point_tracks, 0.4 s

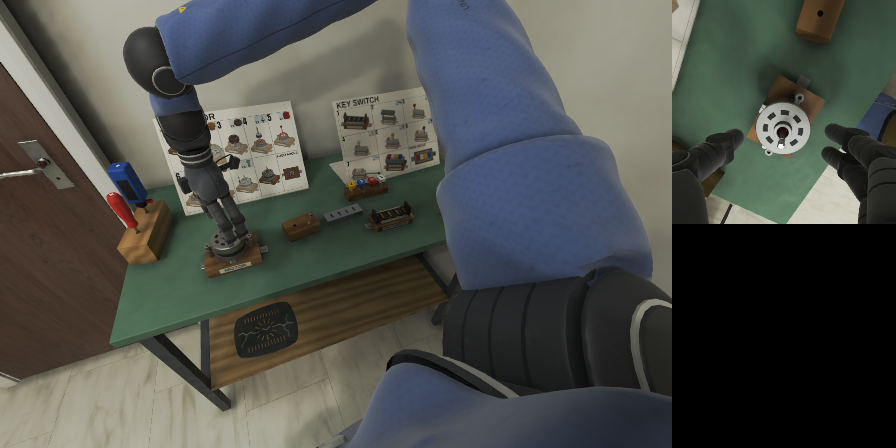R -281 0 656, -3 71 70, 71 51 -49, 96, tips 0 -60 176, 15 58 178, -15 58 178. Base. Camera 582, 0 -73 -69
0: (206.0, 183.2, 0.572)
1: (209.8, 211.5, 0.684)
2: (233.5, 235.4, 0.628)
3: (0.000, -0.060, 0.176)
4: (0.015, 0.058, 0.178)
5: (-0.015, 0.058, 0.178)
base: (0.000, 0.000, 0.000)

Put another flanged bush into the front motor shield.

0: (198.3, 163.1, 0.538)
1: (203.6, 196.3, 0.651)
2: (228.1, 220.3, 0.594)
3: (0.000, -0.060, 0.177)
4: (0.015, 0.059, 0.178)
5: (-0.015, 0.059, 0.178)
